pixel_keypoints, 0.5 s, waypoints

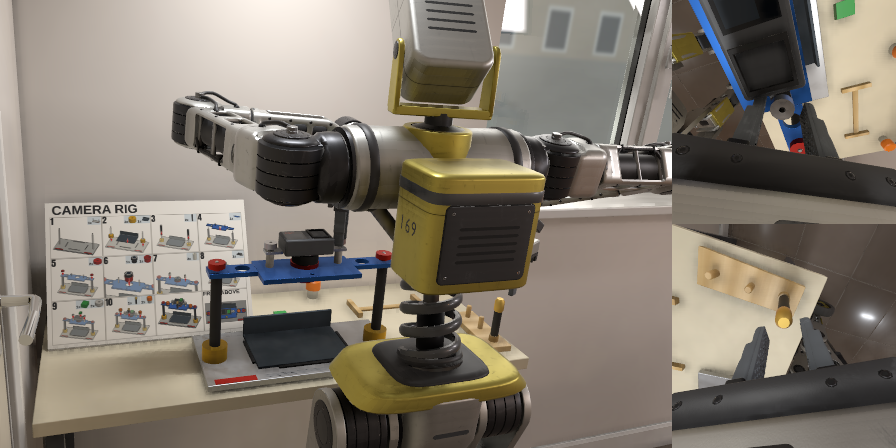R 370 139 1388, -8 95 30, 77 25 -59, 36. L 8 25 1267, -8 95 30, 15 -29 95, 39. Base. Camera 668, 8 -95 -30

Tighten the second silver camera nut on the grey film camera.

R673515500 L508431499495512490511522509 B500500500
